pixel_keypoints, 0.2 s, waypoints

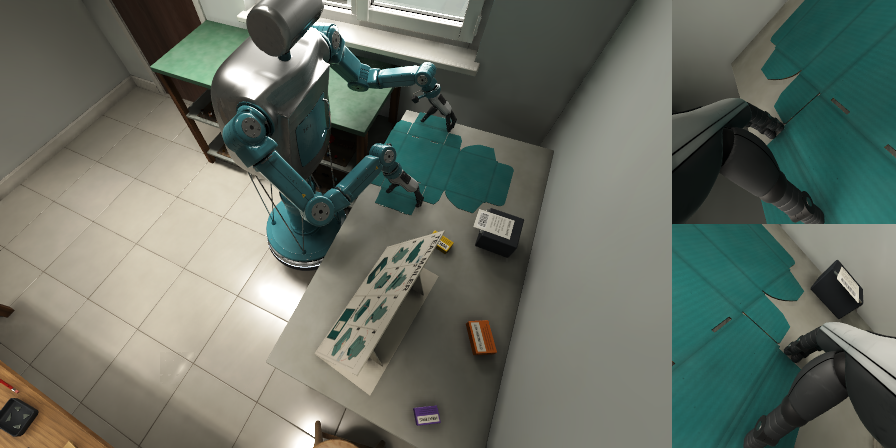R 250 -102 1216, -1 48 88, 90 38 -20, 96, tips 15 -12 123, 21 106 124, 4 107 126. L 426 -424 1394, -1 48 88, -90 -38 19, 96, tips 15 12 123, 21 -106 124, 4 -106 125. Base. Camera 1805, -6 -51 -86

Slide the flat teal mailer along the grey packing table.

R564433497544453497574470498t500500500i500500500m500498500 L601319498580347498606360498t500500500i500500500m500501500 B500500500
